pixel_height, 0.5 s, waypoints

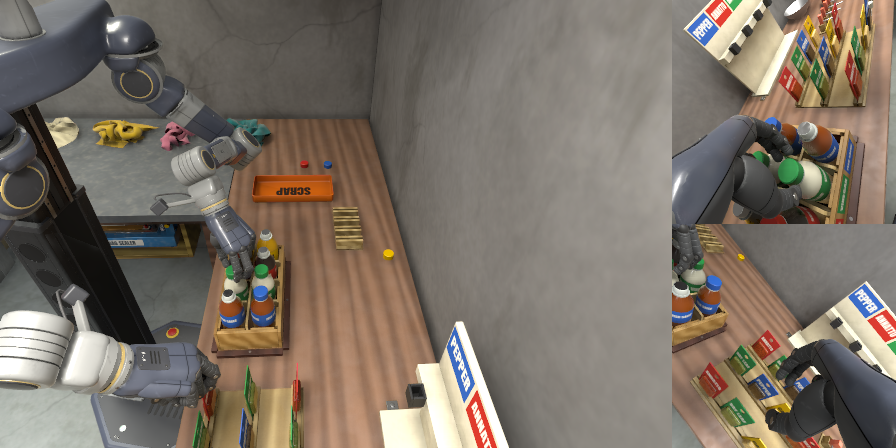R -208 590 285, 0 100 -1, 91 0 42, 37, tips 15 21 125, 23 73 125, 6 73 126, -10 40 66, -21 39 60. L -204 668 599, -1 100 -4, -73 2 68, 37, tips 14 -21 124, 24 -73 125, 6 -73 125, -10 -41 59, -22 -41 53. Base. Camera 834, 2 66 75, 100 -4 0

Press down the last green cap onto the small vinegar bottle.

R181390244500500500501t500501500i501500500m500501500r500501500l500500500 L236267183503500500501t500500500i500499500m500499500r500501505l500501506 B500500500
